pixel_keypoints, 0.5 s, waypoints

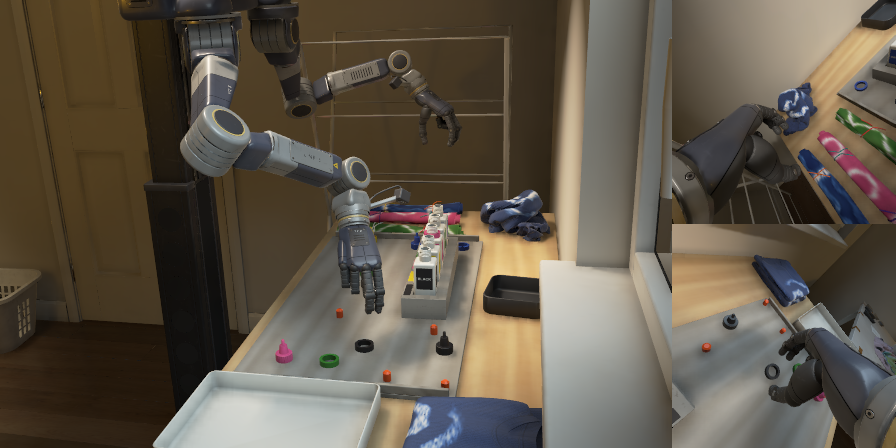R 64 141 1392, 6 94 32, 13 31 -94, 50, tips 15 14 124, 24 80 125, 6 80 125, -10 40 66, -21 39 59. L 282 -230 2050, 5 95 31, -88 -10 46, 60, tips 15 -9 124, 24 -84 125, 7 -84 125, -10 -40 66, -22 -39 60. Base. Camera 674, -5 -95 -32

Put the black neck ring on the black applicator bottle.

R524568493525643496528671491t500499500i500500500m500500500r500500500l500500500 L600310500586373501615375499t500500500i500500500m500500500r500500500l500500500
